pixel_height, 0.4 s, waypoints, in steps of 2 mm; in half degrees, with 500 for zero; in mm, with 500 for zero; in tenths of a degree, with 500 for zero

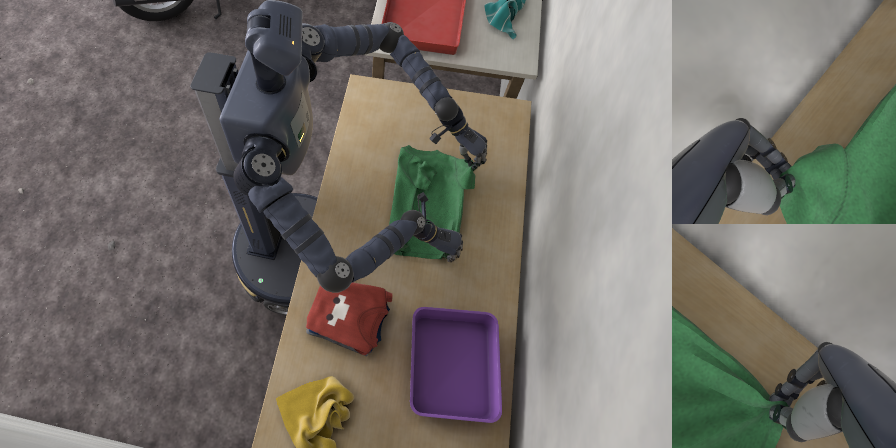R 326 1558 692, 16 99 -3, 97 -16 -17, 0, tips 15 37 124, 21 49 125, 7 50 126, -13 47 121, -28 49 109. L 416 1508 979, 14 99 -10, -80 17 58, 0, tips 15 -45 122, 17 -59 126, 4 -55 125, -13 -50 122, -27 -52 109. Base. Camera 2382, -2 89 45, 100 2 0

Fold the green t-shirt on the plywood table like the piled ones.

R445247416497501487500t505535482i497480490m498489494r500500500l500500500 L461159446494498492500t504474486i503522491m500508496r500499500l500499500 B500500499
